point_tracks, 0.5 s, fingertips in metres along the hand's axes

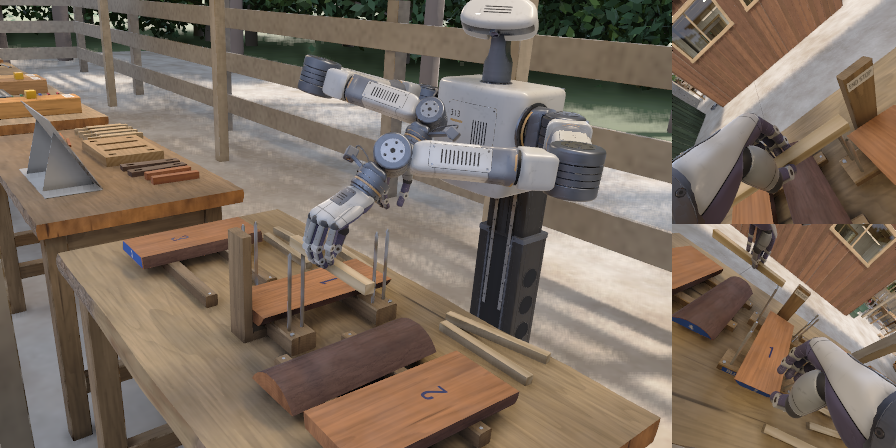R 132 -51 1424, -5 96 29, -85 11 -51, 27, tips 15 26 125, 21 68 126, 4 68 126, -12 68 122, -27 71 109. L -23 59 1120, -15 93 34, 83 -6 55, 15, tips 15 -31 124, 21 -61 125, 4 -61 124, -13 -60 122, -28 -59 109. Base. Camera 688, 3 -93 -35
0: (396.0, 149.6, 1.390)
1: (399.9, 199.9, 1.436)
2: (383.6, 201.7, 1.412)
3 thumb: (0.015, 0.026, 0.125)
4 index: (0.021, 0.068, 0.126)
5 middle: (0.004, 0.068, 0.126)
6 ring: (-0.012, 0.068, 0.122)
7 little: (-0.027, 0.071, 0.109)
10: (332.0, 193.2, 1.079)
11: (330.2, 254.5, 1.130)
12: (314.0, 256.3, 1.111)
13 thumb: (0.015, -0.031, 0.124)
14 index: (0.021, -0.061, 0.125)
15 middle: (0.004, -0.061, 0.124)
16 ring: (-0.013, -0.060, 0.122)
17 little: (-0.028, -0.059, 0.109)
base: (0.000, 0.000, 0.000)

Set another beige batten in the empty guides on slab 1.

0: (394.2, 149.1, 1.394)
1: (398.4, 199.4, 1.440)
2: (382.0, 201.2, 1.416)
5 middle: (0.004, 0.068, 0.125)
7 little: (-0.027, 0.070, 0.109)
10: (329.9, 191.9, 1.083)
11: (325.1, 253.5, 1.129)
12: (315.6, 254.6, 1.118)
13 thumb: (0.014, -0.046, 0.119)
14 index: (0.021, -0.052, 0.122)
15 middle: (0.004, -0.057, 0.123)
16 ring: (-0.012, -0.057, 0.121)
17 little: (-0.027, -0.059, 0.109)
base: (0.000, -0.117, 0.005)
